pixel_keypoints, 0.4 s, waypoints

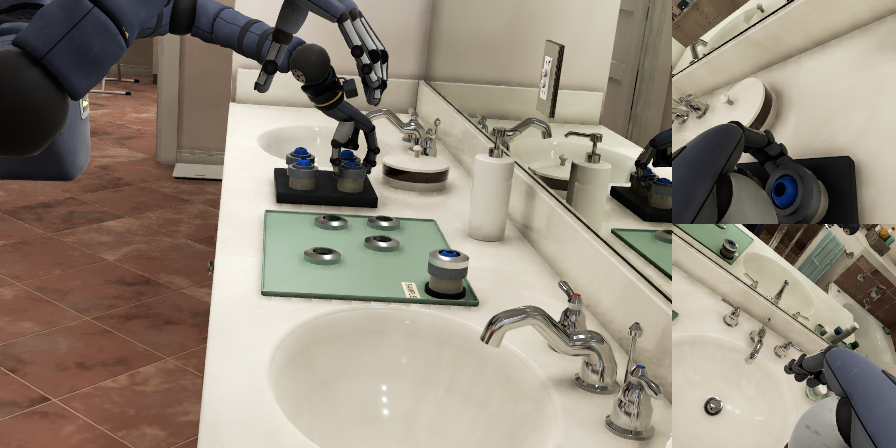R -19 -147 1026, -8 95 29, 100 8 2, 96, tips 15 -12 123, 21 106 124, 4 106 125, -13 107 122, -28 104 102. L 30 -108 1827, -9 95 30, -81 11 -58, 50, tips 16 -13 125, 24 -79 126, 6 -78 125, -9 -40 63, -21 -39 57. Base. Camera 497, 8 -95 -29

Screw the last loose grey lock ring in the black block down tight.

R490131501427287500535300501 L521321500500412512529416488t500485498i499509499m500508499r500500496l500500496 B500500500
